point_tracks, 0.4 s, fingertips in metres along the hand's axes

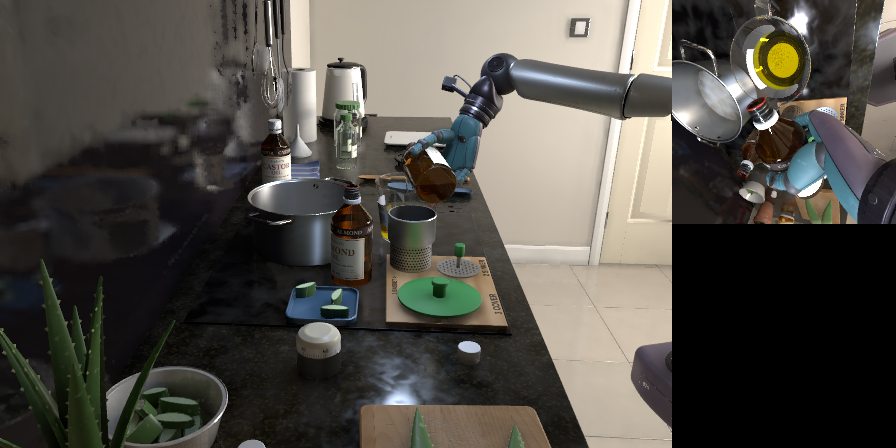R 152 -100 1177, -80 43 -42, 16 82 55, 58, tips 16 9 124, 21 81 125, 4 83 126, -12 85 122, -28 81 109. Base. Camera 520, 0 -93 -37
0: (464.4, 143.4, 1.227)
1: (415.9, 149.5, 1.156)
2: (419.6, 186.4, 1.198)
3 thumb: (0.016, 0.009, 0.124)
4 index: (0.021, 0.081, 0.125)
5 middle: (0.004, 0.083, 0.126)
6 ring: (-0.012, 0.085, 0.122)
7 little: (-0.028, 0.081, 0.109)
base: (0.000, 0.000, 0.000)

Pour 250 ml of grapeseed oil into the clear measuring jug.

0: (465.4, 135.9, 1.218)
1: (416.6, 150.8, 1.155)
2: (418.4, 177.8, 1.197)
3 thumb: (0.018, 0.051, 0.114)
4 index: (0.020, 0.056, 0.121)
5 middle: (0.005, 0.068, 0.123)
6 ring: (-0.012, 0.080, 0.121)
7 little: (-0.028, 0.079, 0.109)
